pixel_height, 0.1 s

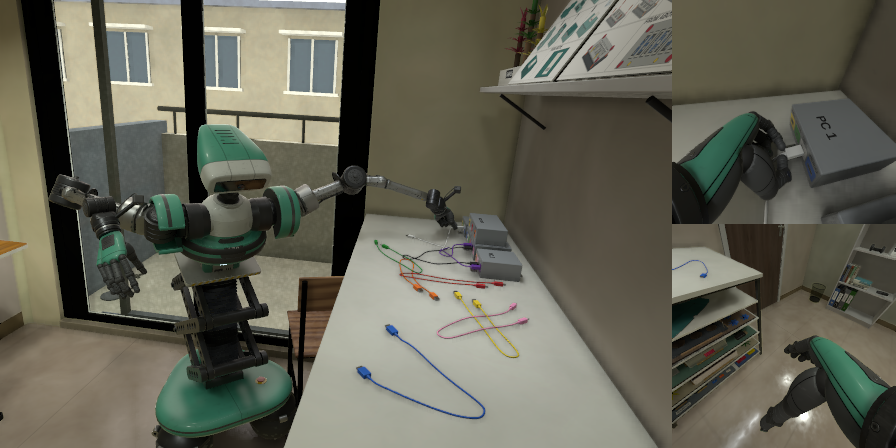R -481 496 1058, 46 88 11, 20 1 -98, 96, tips 15 -12 123, 21 106 124, 4 106 125, -13 107 122, -28 104 102. L 547 546 1825, 62 79 -5, -7 -1 -100, 0, tips 14 -36 105, 18 -57 108, 7 -45 63, -10 -43 56, -22 -42 51. Base. Camera 568, 2 29 96, 100 -5 0

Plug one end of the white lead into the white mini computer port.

R138279072500500500500 L457228020500500500500t503494498i502508496m500500501r500500500l501501501 B500500500
